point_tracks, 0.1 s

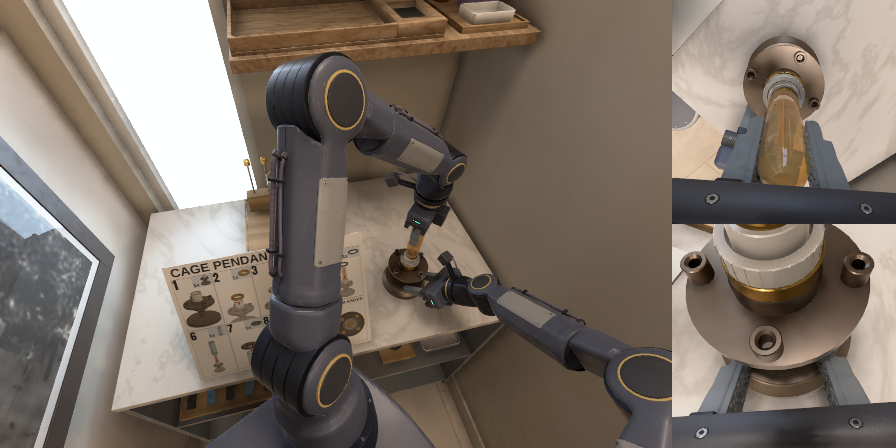R 220 163 873, -48 5 87, 73 -52 44, 50. L 195 28 755, 0 64 77, 55 -64 54, 30. Base. Head 54 50. Camera 1541, 0 -64 -77
0: (449.1, 287.4, 0.768)
1: (406.4, 289.5, 0.858)
2: (422.2, 274.2, 0.888)
10: (427.8, 199.7, 0.663)
11: (420.7, 227.9, 0.768)
12: (412.1, 241.7, 0.742)
base: (0.000, 0.000, 0.000)
head: (0.940, 0.872)

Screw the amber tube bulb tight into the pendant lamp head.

0: (448.1, 288.9, 0.773)
1: (406.0, 291.3, 0.863)
2: (421.7, 276.1, 0.893)
10: (427.9, 199.5, 0.663)
11: (424.6, 230.9, 0.762)
12: (408.3, 238.1, 0.748)
head: (0.937, 0.872)
